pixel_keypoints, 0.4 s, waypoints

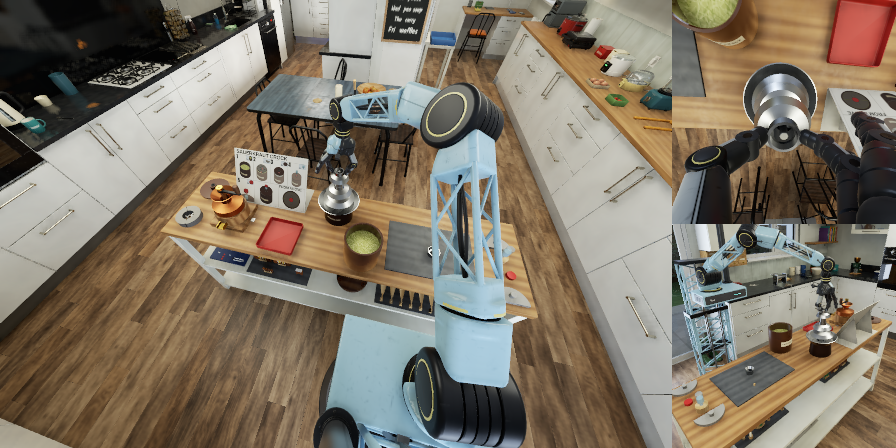R 15 -246 1017, -5 59 81, -97 -21 10, 39, tips 0 -32 175, 30 96 176, 0 30 178, -30 95 176. Base. Camera 994, 0 -60 -80

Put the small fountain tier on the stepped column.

R504389514508423513498420512t500519494i500500500m500471489r500500500 B500500500
